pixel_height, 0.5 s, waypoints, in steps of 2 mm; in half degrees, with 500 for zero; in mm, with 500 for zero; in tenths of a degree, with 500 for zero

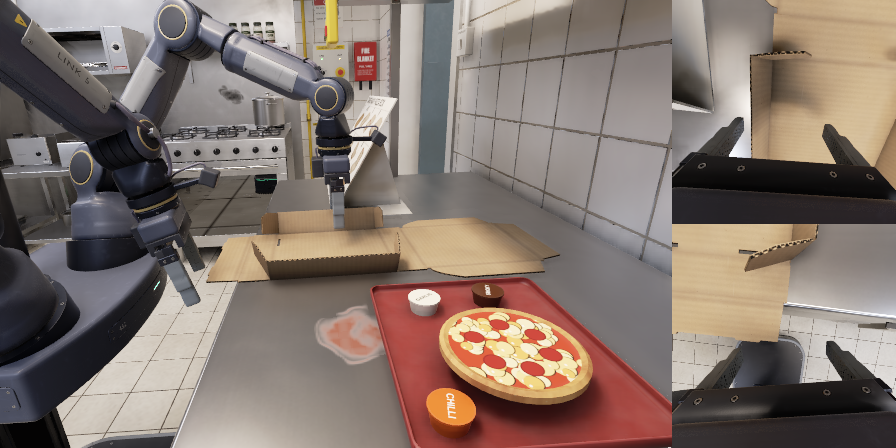R -234 275 541, 24 97 6, 26 -1 -97, 110. L -7 237 741, 0 100 3, 7 3 -100, 105. Base. Camera 1170, -1 33 94, 100 4 0

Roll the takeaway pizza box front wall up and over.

R187283444501521499500 L336226451500499500500 B500500500
